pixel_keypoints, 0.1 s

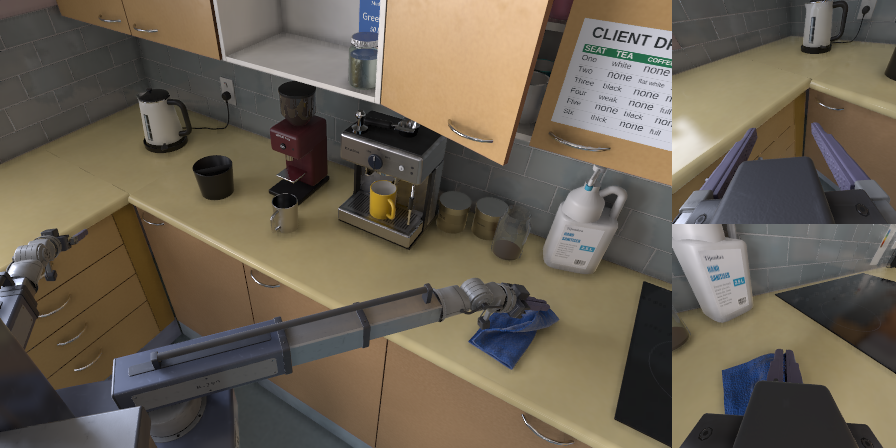R 528 207 1167, 86 19 47, 26 63 -73, 2. L -810 32 1384, -18 -21 96, 98 -13 15, 80. Camera 1906, 0 -76 -65

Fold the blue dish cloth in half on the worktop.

R669607508694604517698610523 L217529500
